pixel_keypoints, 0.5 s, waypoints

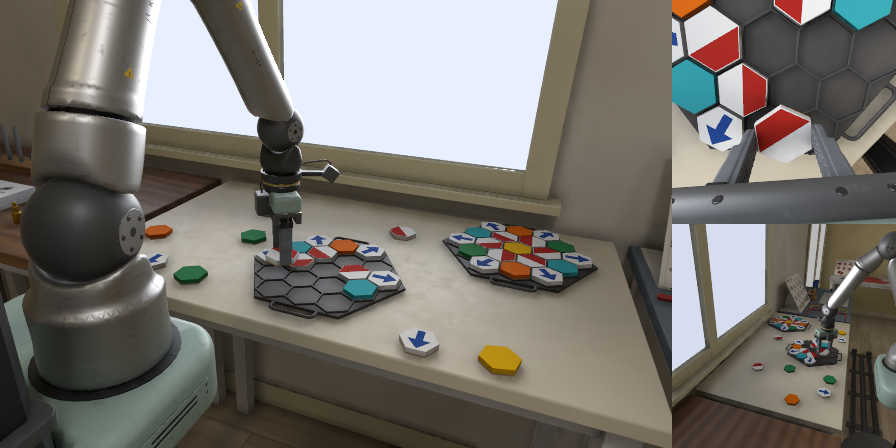R -98 48 878, -3 92 39, 29 38 -88, 53. Base. Camera 1295, 3 -92 -39

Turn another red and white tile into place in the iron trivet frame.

R494466480490547479495573483
